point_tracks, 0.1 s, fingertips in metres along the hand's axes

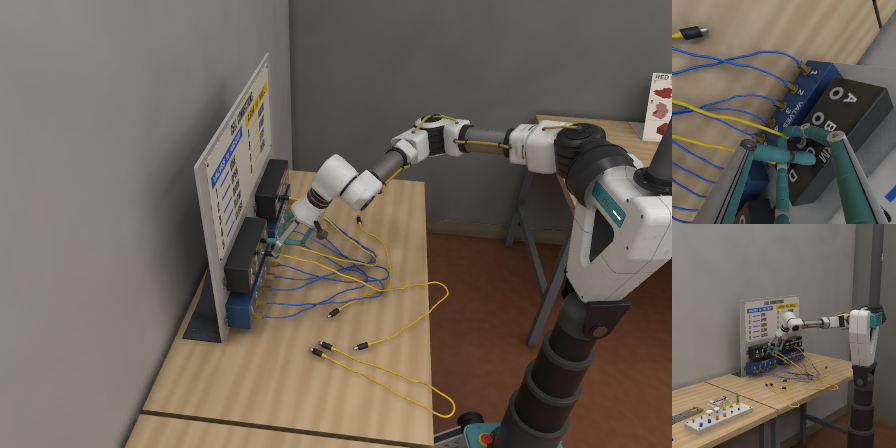R -153 78 1366, -52 66 54, -85 -44 -29, 23, tips 0 41 169, 7 1 198, -7 0 198. Base. Camera 1052, 3 -79 -61
0: (299.1, 222.4, 1.301)
1: (284.1, 256.1, 1.372)
2: (269.5, 249.0, 1.360)
3 thumb: (0.000, 0.041, 0.169)
4 index: (0.007, 0.001, 0.198)
5 middle: (-0.007, 0.000, 0.198)
base: (0.000, 0.000, 0.000)

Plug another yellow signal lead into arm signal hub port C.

0: (296.9, 222.0, 1.302)
1: (285.1, 257.2, 1.375)
2: (264.0, 247.0, 1.357)
3 thumb: (0.000, 0.041, 0.170)
4 index: (-0.022, 0.000, 0.186)
5 middle: (0.021, -0.002, 0.186)
